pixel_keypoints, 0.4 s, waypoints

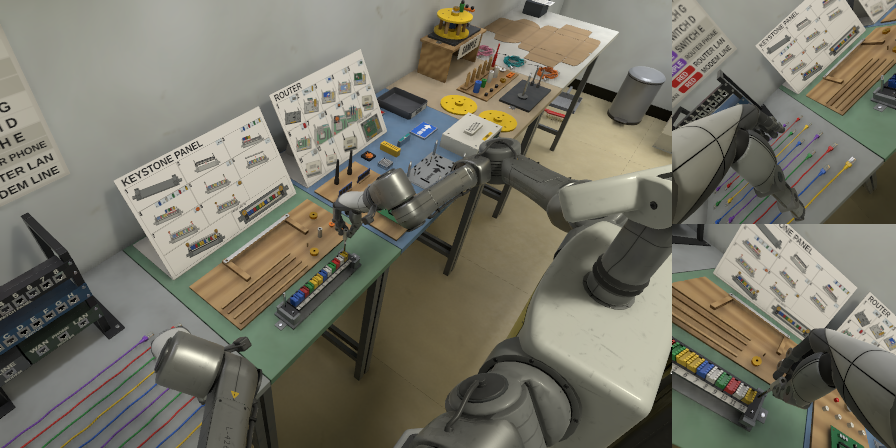R 27 18 1217, -5 70 71, -77 -48 42, 4, tips 17 39 134, 26 60 136, 7 58 135, -12 46 61. L -271 272 848, -4 71 71, 62 57 -54, 104, tips 9 10 133, 25 -112 135, 6 -113 135, -11 -113 131. Base. Camera 995, 5 -71 -71

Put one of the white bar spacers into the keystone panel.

R512463504512514505507509502t500508497i499495498m500497498r500500499 L342665500370754501341680500t500500500i500500500m500500500 B500500500
